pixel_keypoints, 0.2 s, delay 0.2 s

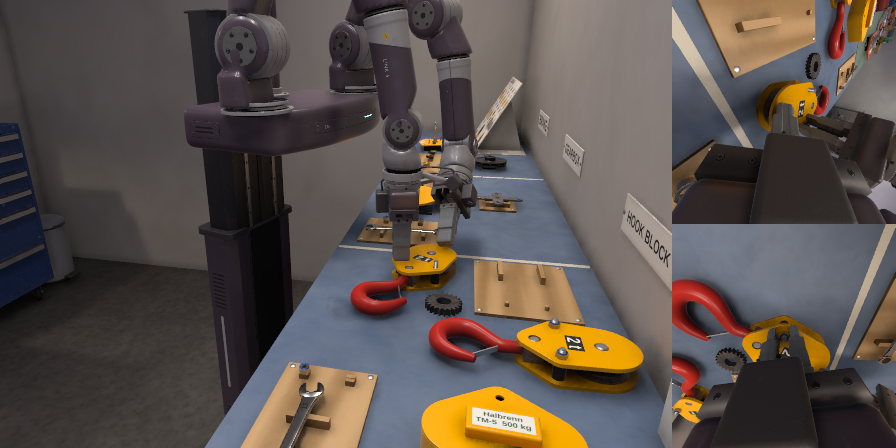R 119 49 896, 2 94 33, 4 -33 94, 18. L 209 29 937, -24 85 -47, -50 -52 -69, 0. Base. Camera 1301, -2 -94 -34

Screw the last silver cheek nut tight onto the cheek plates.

R566442498565545493563530503 L616447500605518499610528503 B500500500
